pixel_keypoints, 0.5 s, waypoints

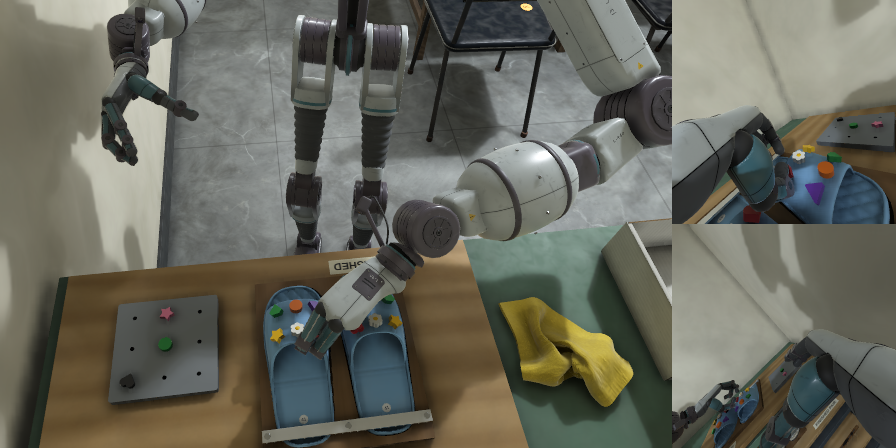R -328 -172 962, 74 66 -11, -61 58 -54, 119, tips 21 -14 152, 30 130 154, 6 130 155. L -37 185 820, -48 69 54, 44 -34 83, 6, tips 24 -40 129, 26 -79 135, 9 -54 93. Base. Camera 875, 4 -56 -83

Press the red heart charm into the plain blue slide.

R279302499352336498293391499 L508613513477673515467689508t500507508i500500500m500500500
